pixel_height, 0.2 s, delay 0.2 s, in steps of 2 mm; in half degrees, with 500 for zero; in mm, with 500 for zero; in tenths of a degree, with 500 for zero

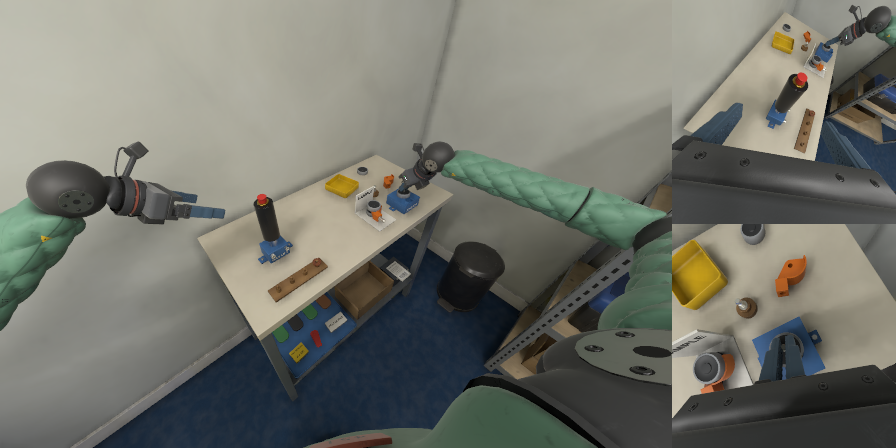R 253 548 765, -23 85 47, 90 0 44, 6. L -295 360 434, 54 62 57, 79 -14 -60, 110. Base. Camera 1421, 0 69 72, 100 0 0

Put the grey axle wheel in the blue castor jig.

R403188434514500507494 L203204531 B500500500
